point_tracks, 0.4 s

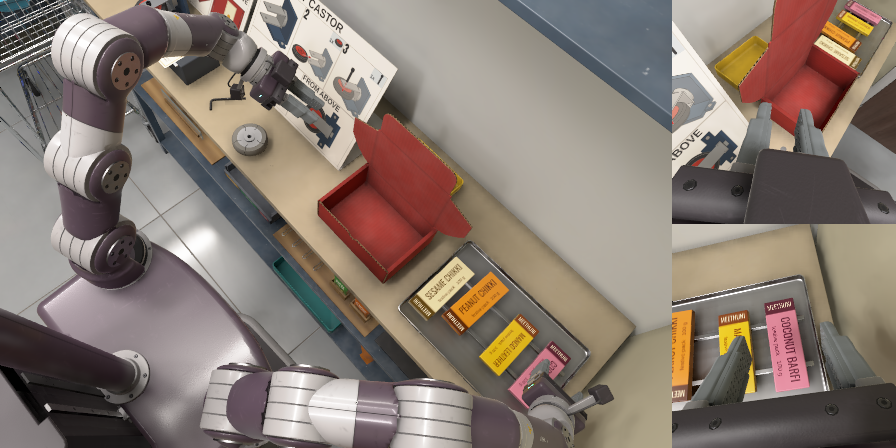R 418 298 916, 48 -12 87, 66 70 -27, 68. L -45 -226 974, 75 49 45, -32 86 -39, 26. Base. Camera 1073, 5 -40 -92
0: (551.4, 411.4, 0.812)
1: (539.7, 363.7, 0.927)
2: (576.4, 400.8, 0.904)
10: (263.3, 71.8, 0.920)
11: (308.2, 118.5, 0.965)
12: (316.1, 100.7, 0.983)
base: (0.000, 0.000, 0.000)

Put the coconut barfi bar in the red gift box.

0: (548.3, 395.6, 0.871)
1: (537.3, 352.2, 0.987)
2: (572.0, 386.3, 0.964)
10: (263.4, 71.8, 0.920)
11: (308.4, 118.5, 0.965)
12: (316.3, 100.7, 0.983)
